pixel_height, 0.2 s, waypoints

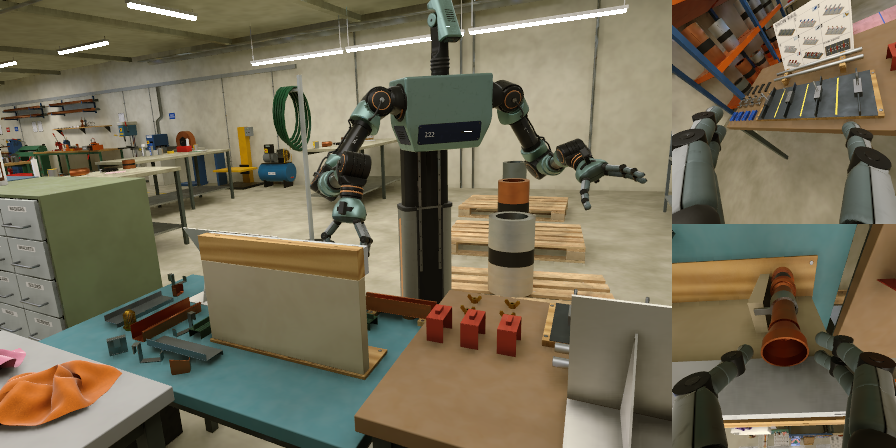R -2 342 1086, -18 93 -33, 88 0 -48, 68, tips 0 -43 145, 12 42 146, -12 42 147. L 748 248 1228, 4 39 -92, -84 52 18, 126, tips 0 75 145, 12 -74 147, -12 -74 147. Base. Camera 614, -1 23 97, 100 6 0

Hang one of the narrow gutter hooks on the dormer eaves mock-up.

R343246293500500500501t500500500i500501500m500500500 L612190366 B500500500
